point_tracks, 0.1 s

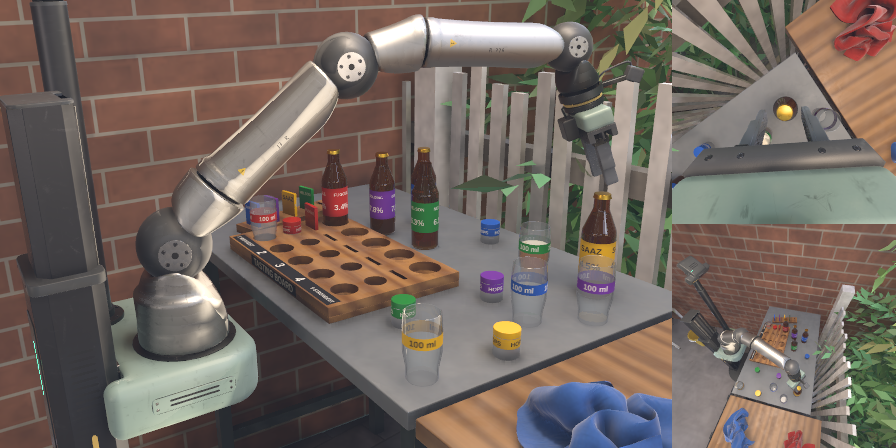R 454 -87 1162, 37 88 29, 0 32 -95, 49. Base. Camera 522, -3 -95 -32
0: (583.7, 105.7, 1.126)
1: (595.2, 166.6, 1.195)
2: (610.4, 176.6, 1.129)
base: (0.000, 0.000, 0.000)

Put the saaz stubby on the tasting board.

0: (584.3, 116.0, 1.132)
1: (595.6, 176.1, 1.200)
2: (610.8, 186.6, 1.134)
